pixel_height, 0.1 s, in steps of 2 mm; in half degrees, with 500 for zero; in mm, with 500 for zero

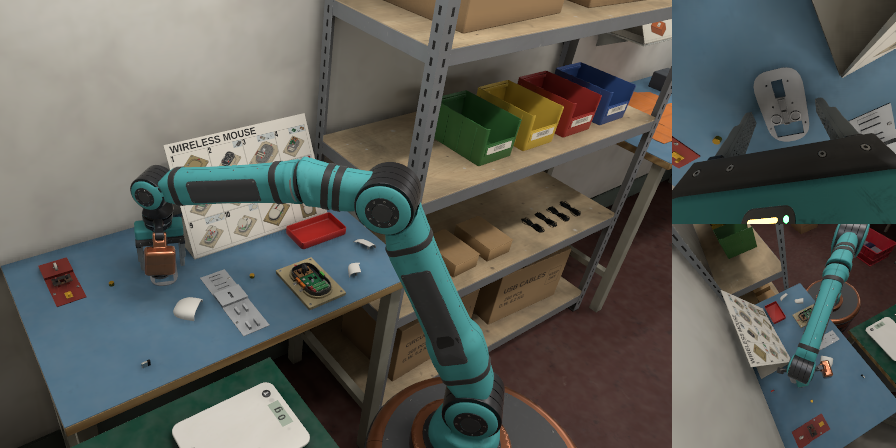R -357 1002 1178, 0 100 1, 96 0 28, 84. Camera 1829, 5 58 81, 100 -8 0

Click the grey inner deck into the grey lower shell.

R162265407
